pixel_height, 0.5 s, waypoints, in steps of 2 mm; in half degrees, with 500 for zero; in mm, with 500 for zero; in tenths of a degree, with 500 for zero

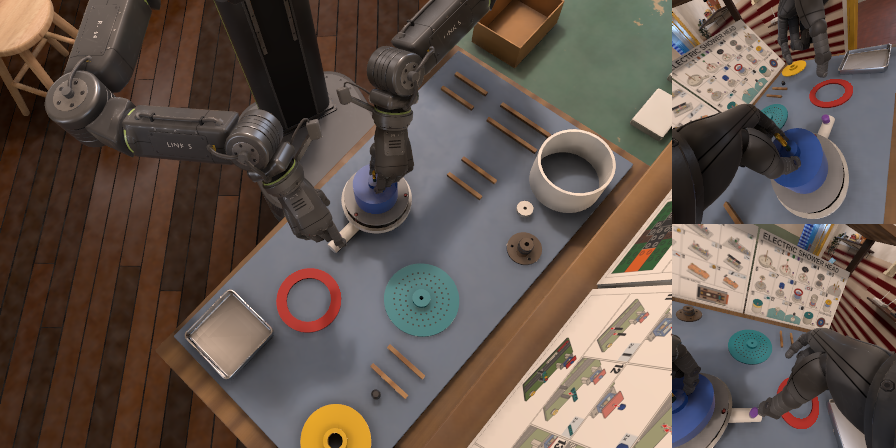R -96 882 354, 29 95 10, 37 -1 -93, 45, tips 13 -2 104, 12 74 100, 5 36 62, -8 34 56, -18 33 50. L -28 932 452, -25 97 -5, -16 1 99, 11, tips 14 -22 104, 13 -55 105, 5 -38 52, -8 -36 47, -18 -35 42. Base. Camera 1904, -10 92 37, 99 11 0

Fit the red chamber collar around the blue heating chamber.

R305258464484499520482t500514487i501488490m499500500r500500499l500500499 L375177492500501500513t499510500i500489500m500501505r500502503l501502502 B500500500
